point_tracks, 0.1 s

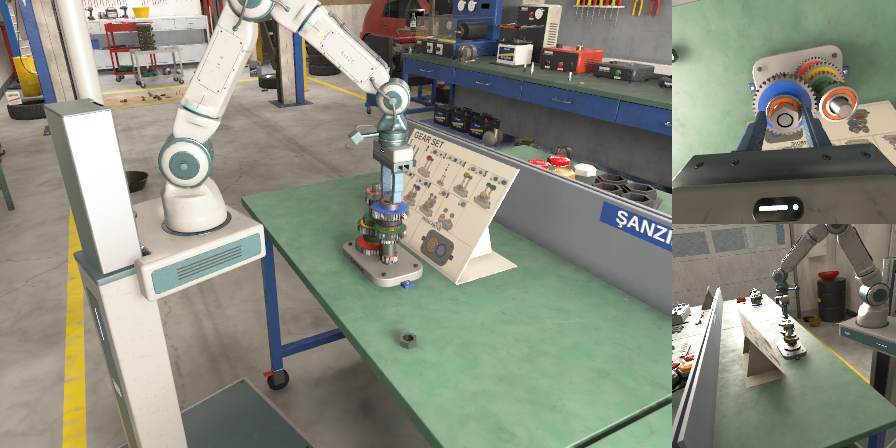R 129 -72 1162, 2 90 43, -35 -40 85, 45. Base. Camera 644, -2 -90 -43
0: (391.4, 142.5, 1.110)
1: (396.5, 197.3, 1.134)
2: (384.1, 187.7, 1.190)
base: (0.000, 0.000, 0.000)

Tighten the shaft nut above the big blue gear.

0: (391.6, 142.3, 1.110)
1: (401.7, 195.5, 1.142)
2: (379.0, 188.9, 1.181)
